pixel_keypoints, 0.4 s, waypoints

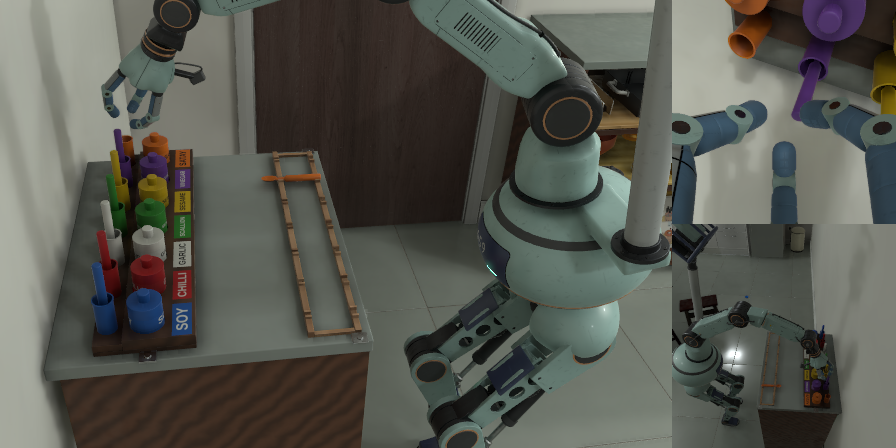R -377 -201 1323, -50 61 61, -17 62 -76, 28, tips 0 -22 146, 19 10 146, -19 11 146. Base. Camera 776, 4 -82 -57

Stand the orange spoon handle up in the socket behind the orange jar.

R350281526331341525308344522t500500500i500500500m500500500 B500500500
